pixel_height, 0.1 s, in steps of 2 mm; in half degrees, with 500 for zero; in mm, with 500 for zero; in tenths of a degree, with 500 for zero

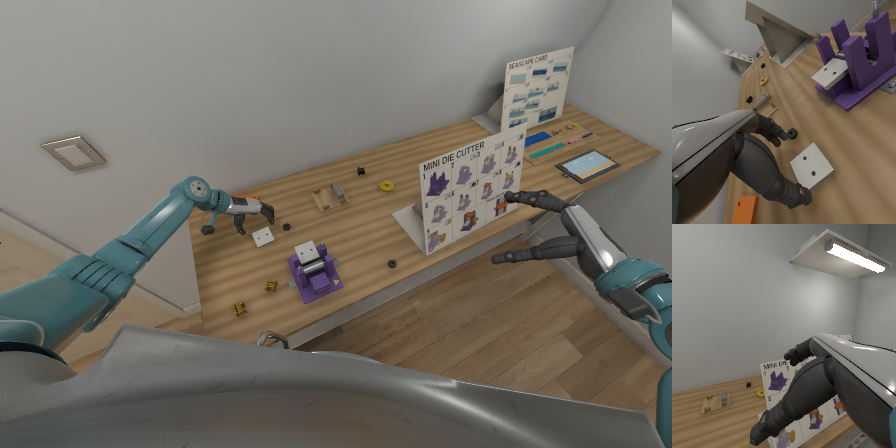R 294 342 234, -58 64 50, 35 -35 87, 96, tips 15 -12 123, 21 106 124, 4 106 125. L -250 626 434, 1 100 0, -87 1 -50, 76, tips 15 -1 125, 24 -92 125, 6 -92 125. Base. Camera 1552, 0 82 58, 100 0 0

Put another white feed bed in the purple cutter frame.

R506226605 L257226461500500500501t500500500i500500500m500500500 B500500500
